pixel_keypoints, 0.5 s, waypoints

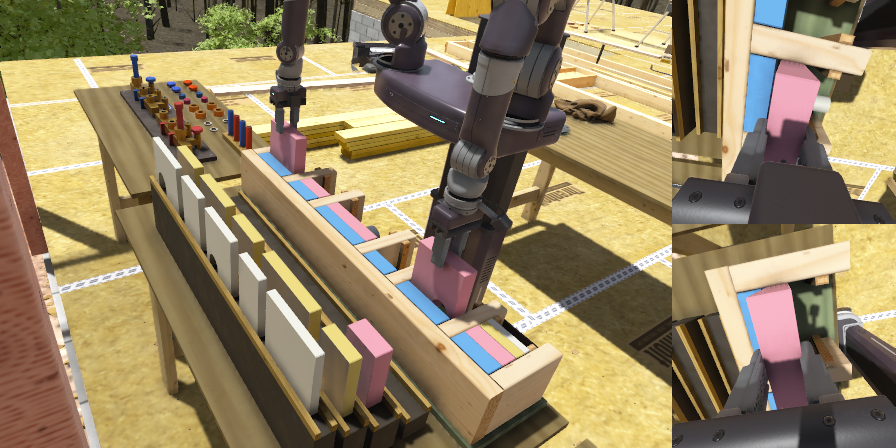R -147 -287 1457, -10 83 55, 84 -23 50, 36. L 224 66 997, -9 83 56, 83 -24 50, 36. Base. Camera 841, 10 -83 -55

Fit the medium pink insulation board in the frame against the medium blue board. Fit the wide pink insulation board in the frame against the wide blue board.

R450332527441390528454387524 L612519540608582534590593538 B500500500
